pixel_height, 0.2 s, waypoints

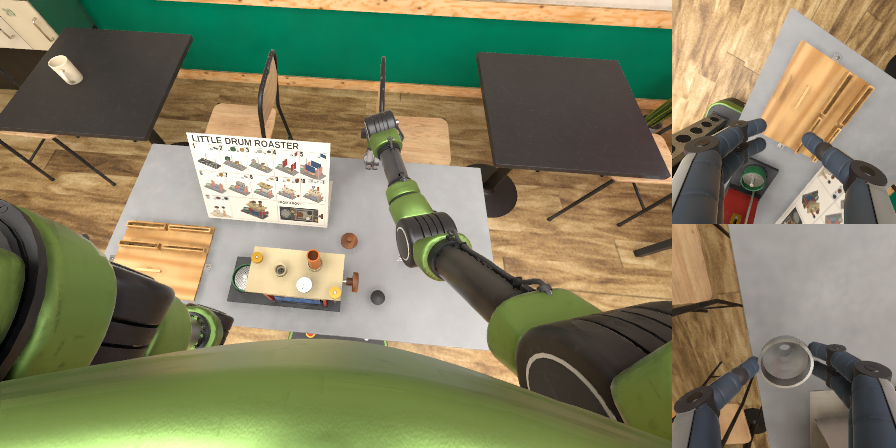R 125 802 607, 0 100 0, -8 0 -100, 50, tips 0 -33 145, 12 34 146, -12 34 147. L -579 662 184, 0 100 0, -32 0 95, 38, tips 0 28 145, 12 -27 146, -12 -27 146. Base. Camera 896, 0 91 40, 100 0 0

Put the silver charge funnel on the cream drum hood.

R359163165499492500486t500517496i500486497m500486497 L094264235501500499501t500500500i500500501m500500500 B500500500
